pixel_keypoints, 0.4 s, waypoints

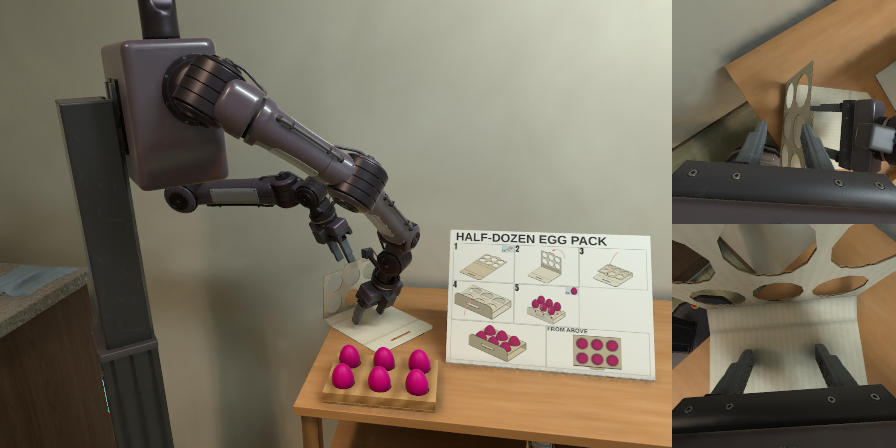R 85 235 1418, -26 73 63, 78 -22 58, 74. L 23 89 1444, 40 81 42, 61 10 -79, 40. Base. Camera 677, -5 -95 -31

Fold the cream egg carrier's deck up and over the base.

R545590501520644502543628499 L494501491524557482508555488 B500500500
